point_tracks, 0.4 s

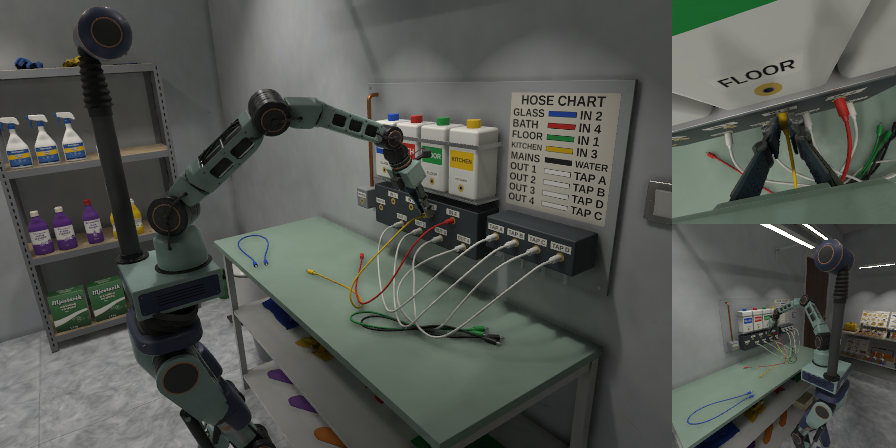R 278 -43 1441, 48 71 51, 52 24 -82, 14. Base. Camera 700, -6 -95 -32
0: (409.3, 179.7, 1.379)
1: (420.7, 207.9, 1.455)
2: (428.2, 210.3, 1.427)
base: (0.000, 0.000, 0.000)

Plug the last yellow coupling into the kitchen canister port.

0: (408.8, 179.4, 1.378)
1: (418.7, 207.2, 1.460)
2: (429.5, 210.7, 1.419)
